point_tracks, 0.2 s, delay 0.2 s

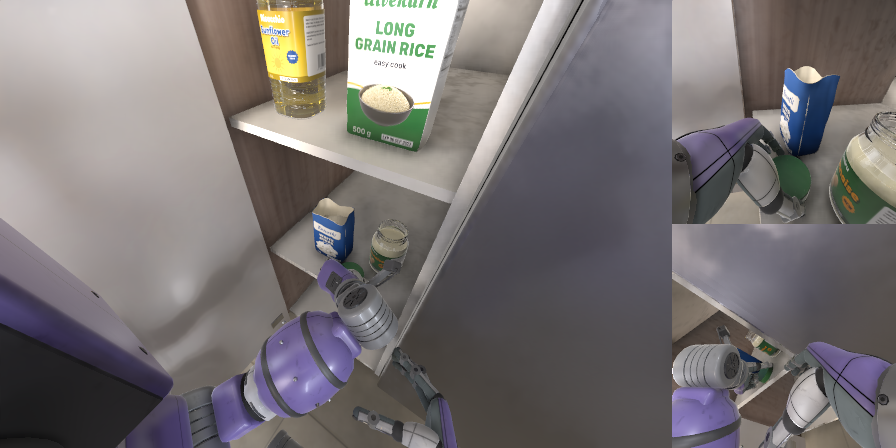R 74 252 377, -76 -33 56, 65 -34 68, 96, tips 15 -12 123, 21 106 124, 4 106 125, -13 107 122. L 31 119 569, 33 20 92, 84 39 -38, 45, tips 16 -5 125, 16 -86 125, 6 -44 71, -10 -40 63. Camera 508, 0 -70 -71
0: (461.0, 446.2, 0.310)
1: (360.4, 413.7, 0.338)
2: (398.5, 355.0, 0.416)
3: (0.015, -0.012, 0.123)
4: (0.021, 0.106, 0.124)
5: (0.004, 0.106, 0.125)
6: (-0.013, 0.107, 0.122)
10: (330.3, 272.2, 0.458)
11: (359.5, 279.1, 0.556)
12: (336.4, 266.4, 0.581)
13: (0.016, -0.005, 0.125)
14: (0.016, -0.086, 0.125)
15: (0.006, -0.044, 0.071)
16: (-0.010, -0.040, 0.063)

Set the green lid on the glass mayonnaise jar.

0: (461.0, 446.0, 0.310)
1: (360.5, 413.6, 0.338)
2: (398.5, 354.9, 0.416)
10: (329.9, 271.9, 0.451)
11: (356.3, 278.1, 0.552)
12: (338.9, 267.4, 0.571)
13: (0.015, -0.023, 0.124)
14: (0.017, -0.067, 0.123)
15: (0.006, -0.044, 0.066)
16: (-0.010, -0.040, 0.058)
